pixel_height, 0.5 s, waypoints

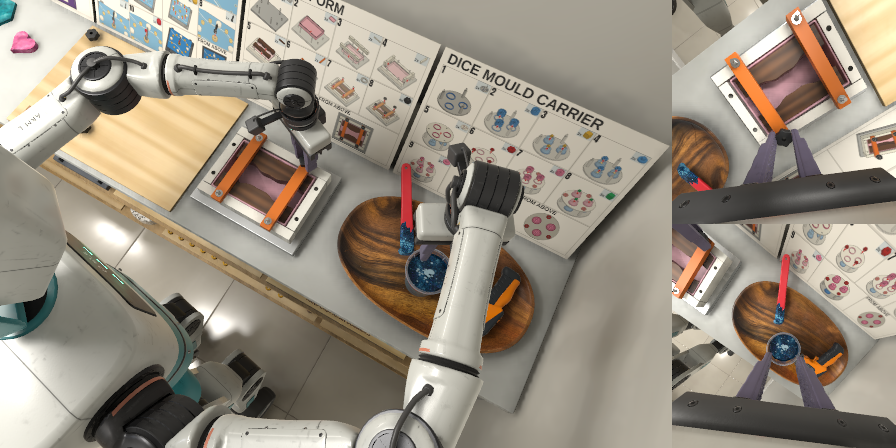R 178 751 211, 0 100 0, 100 0 -2, 45. L -63 880 453, 0 100 0, -58 0 82, 28. Base. Camera 962, 0 94 33, 100 0 0

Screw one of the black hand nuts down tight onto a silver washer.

R440251212 L305158083500504500513 B500500500
